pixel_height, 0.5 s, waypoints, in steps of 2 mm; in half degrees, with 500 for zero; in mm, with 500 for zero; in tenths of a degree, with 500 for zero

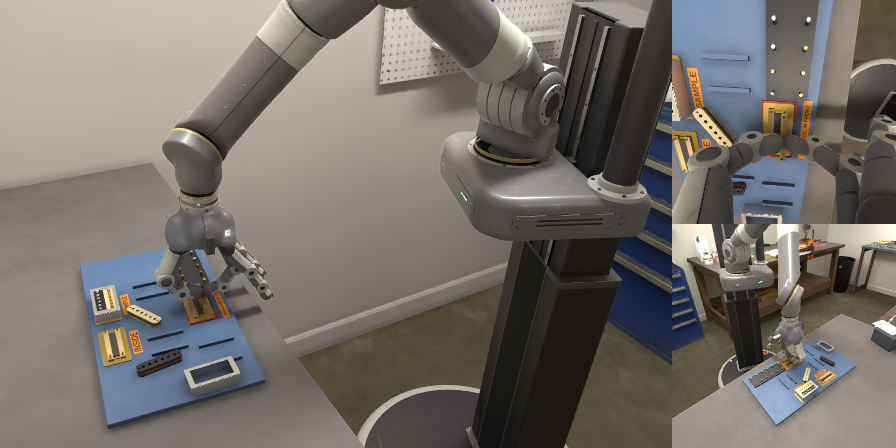R -207 649 853, -4 100 -2, 91 5 42, 0, tips 0 -14 158, 30 114 166, 0 10 160, -30 106 171. Base. Camera 1566, 2 51 86, 100 -4 0

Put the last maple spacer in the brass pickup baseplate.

R202295456500500500499t500503498i500500500m500496498r500500500 B500500500
